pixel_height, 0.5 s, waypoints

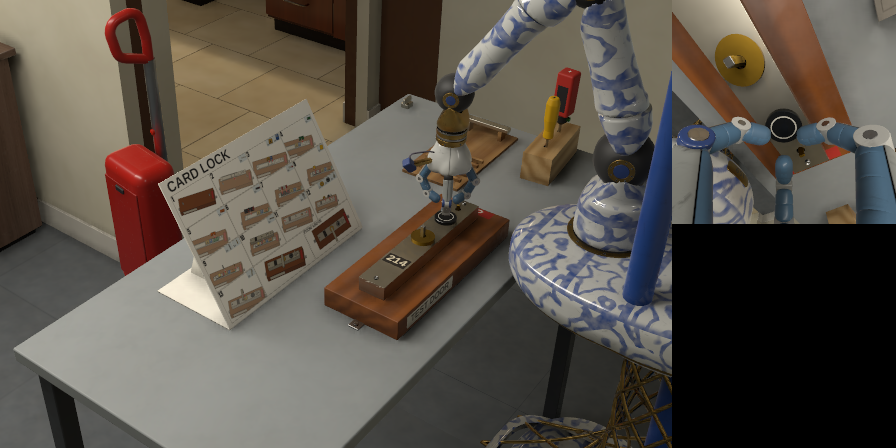R 226 1042 1597, 0 100 0, 12 0 99, 30, tips 0 -23 133, 20 11 132, -20 12 133. Base. Camera 1151, 0 56 83, 100 0 0

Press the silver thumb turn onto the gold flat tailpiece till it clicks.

R445204109500500500499t500501500i499499500m500500500 B498492501
